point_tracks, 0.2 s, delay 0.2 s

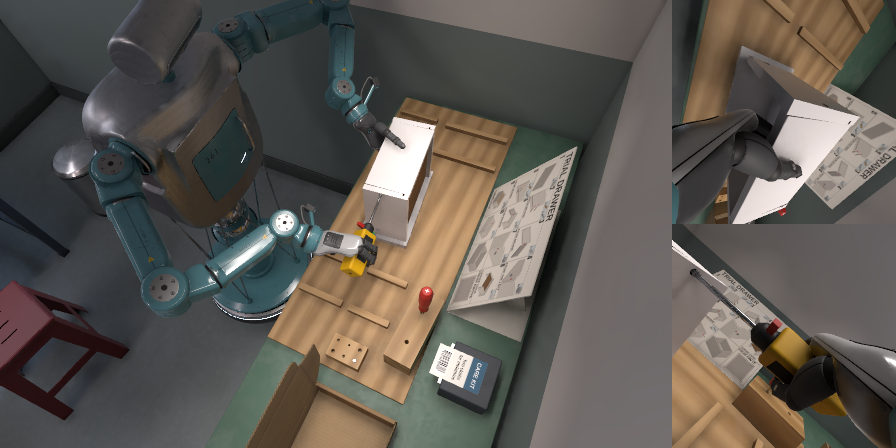R 79 90 1092, 61 52 60, 73 -6 -68, 0, tips 20 42 120, 22 50 114, 5 37 100. L 170 -196 1207, 66 53 -53, -19 -57 -80, 9, tips 16 -31 127, 22 -56 125, 5 -55 123. Base. Camera 1172, -11 -51 -85
0: (337.9, 235.2, 1.021)
1: (365.0, 260.8, 1.099)
2: (371.6, 260.7, 1.086)
3: (0.020, 0.042, 0.120)
4: (0.022, 0.050, 0.114)
5: (0.005, 0.037, 0.100)
10: (367.5, 129.3, 1.271)
11: (398.9, 144.5, 1.195)
12: (399.8, 152.3, 1.219)
13: (0.016, -0.031, 0.127)
14: (0.022, -0.056, 0.125)
15: (0.005, -0.055, 0.123)
base: (0.000, 0.000, 0.000)

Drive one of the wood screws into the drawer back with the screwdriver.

0: (339.7, 230.5, 1.025)
1: (365.8, 256.9, 1.104)
2: (372.3, 256.9, 1.091)
3: (0.024, 0.072, 0.102)
4: (0.018, 0.033, 0.102)
5: (0.006, 0.027, 0.084)
10: (366.6, 131.2, 1.269)
11: (397.6, 147.8, 1.196)
12: (398.3, 153.2, 1.212)
13: (0.015, -0.050, 0.122)
14: (0.020, -0.043, 0.119)
15: (0.005, -0.045, 0.118)
